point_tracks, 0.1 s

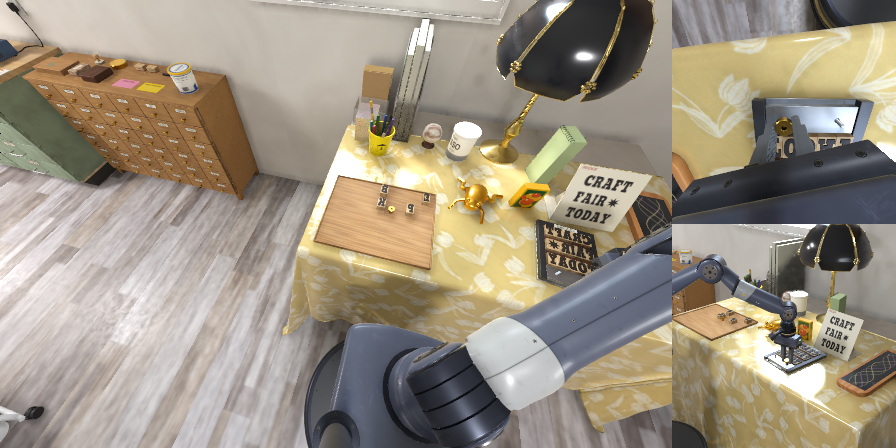R 749 162 736, 1 56 83, -100 -6 5, 24. Base. Camera 751, 0 -56 -83
0: (632.7, 260.8, 0.637)
1: (600.6, 279.3, 0.735)
2: (584.9, 278.2, 0.737)
base: (0.000, 0.000, 0.000)

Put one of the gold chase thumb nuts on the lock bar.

0: (632.2, 260.7, 0.638)
1: (599.0, 281.2, 0.733)
2: (585.5, 275.8, 0.742)
